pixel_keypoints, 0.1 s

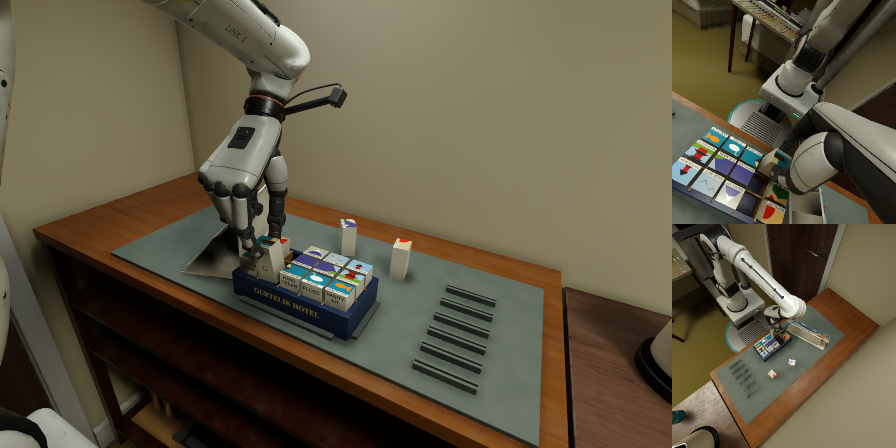R -116 27 593, 8 87 49, -48 47 -75, 12, tips 21 43 176, 22 89 178, 9 64 89, -15 61 80, -31 60 72. Base. Camera 436, 5 -89 -46

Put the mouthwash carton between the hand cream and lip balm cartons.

R427431519438529506430537520t500510497i501491497m500500500r500500500l501500500 B500500500
